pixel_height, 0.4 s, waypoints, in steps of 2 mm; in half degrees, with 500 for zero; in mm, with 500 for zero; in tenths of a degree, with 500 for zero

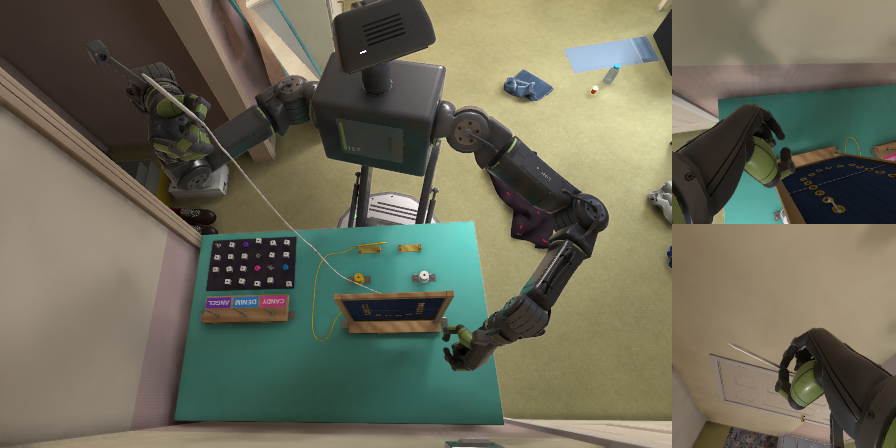R -229 388 329, 89 -38 -25, -22 13 -97, 0, tips 17 38 106, 20 52 108, 7 45 64, -10 43 56, -22 42 51. L 117 978 117, -66 66 36, -3 -50 87, 5, tips 18 -32 106, 18 -62 108, 7 -43 74, -10 -40 66, -22 -39 59. Base. Camera 1206, -13 91 41, 99 14 0

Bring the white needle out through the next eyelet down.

R275179342521463500500t501509495i501490493m500500500r500499501l500500500 L433336117541475507499t501500500i500500500m500500500r500500500l500500500 B500500500
